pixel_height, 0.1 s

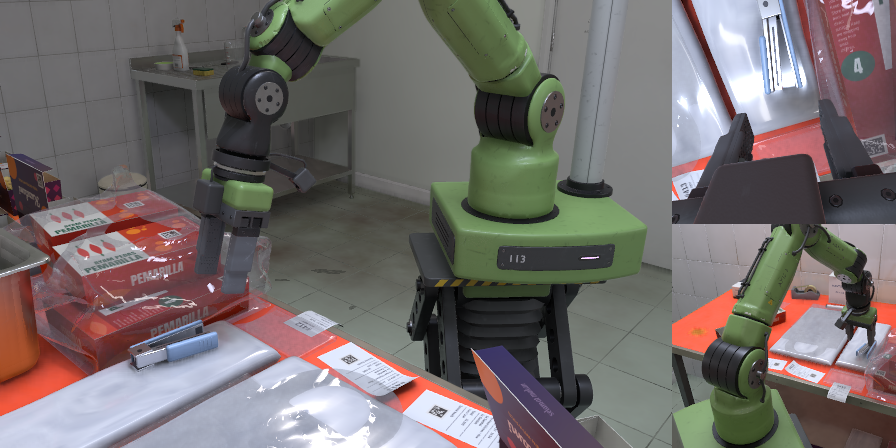R -146 341 720, -22 96 -17, -62 0 79, 60. Camera 459, 0 36 93, 100 1 0

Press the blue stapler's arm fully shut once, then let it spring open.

R219272118500500500500
